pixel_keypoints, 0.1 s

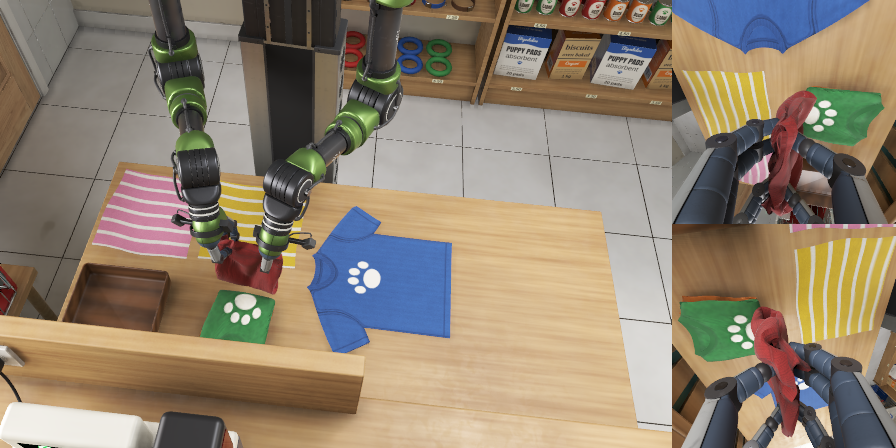R -236 52 1346, 17 43 88, 16 -90 41, 0, tips 0 -6 142, 12 11 146, -12 10 146. L -145 69 1339, -17 38 91, -22 88 -41, 2, tips 0 9 143, 12 -11 146, -12 -10 145. Base. Camera 1356, 4 -56 -83

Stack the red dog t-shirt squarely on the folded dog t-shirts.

R372502505391541506392529505t500513494i500487494m500487494 L437520504432551507434541504t500485492i500514494m500513495 B500500500
